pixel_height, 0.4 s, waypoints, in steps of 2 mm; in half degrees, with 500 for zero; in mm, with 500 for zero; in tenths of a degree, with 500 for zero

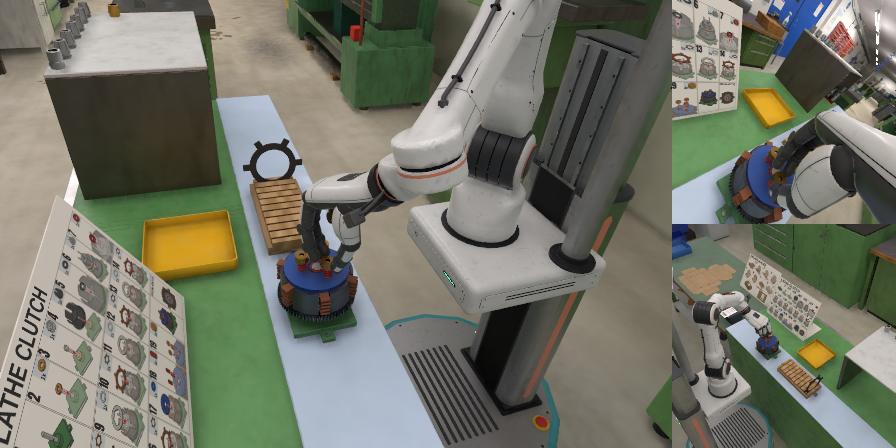R 6 516 617, -5 100 5, -69 -8 72, 20, tips 21 46 177, 34 88 178, 9 87 178, -14 57 94, -31 55 85. Base. Camera 1498, 2 59 81, 100 -4 0

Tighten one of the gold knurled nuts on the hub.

R327258487500467501482t501509498i499495499m500494498r500501497l501501497 B500500500
